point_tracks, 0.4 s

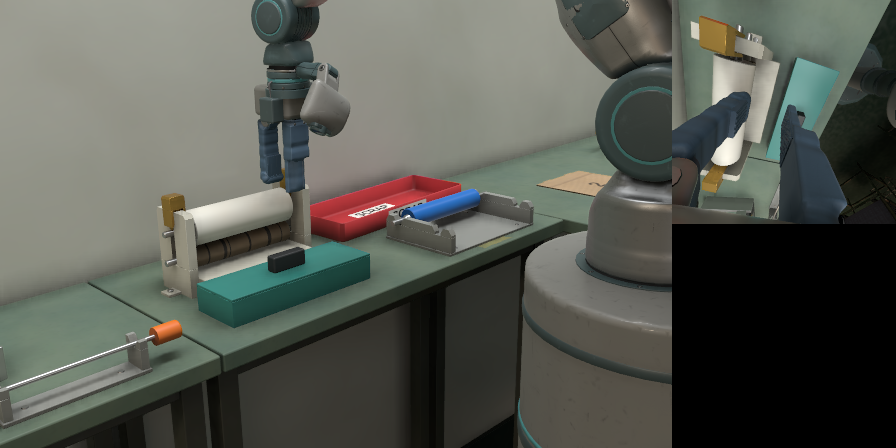R -66 -63 1225, 3 96 29, 67 20 -71, 42. Base. Camera 454, -3 -95 -30
0: (288.5, 104.0, 1.190)
1: (279.4, 178.8, 1.247)
2: (304.9, 185.3, 1.203)
base: (0.000, 0.000, 0.000)

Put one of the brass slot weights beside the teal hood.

0: (292.0, 83.0, 1.260)
1: (283.4, 154.6, 1.317)
2: (307.7, 160.1, 1.273)
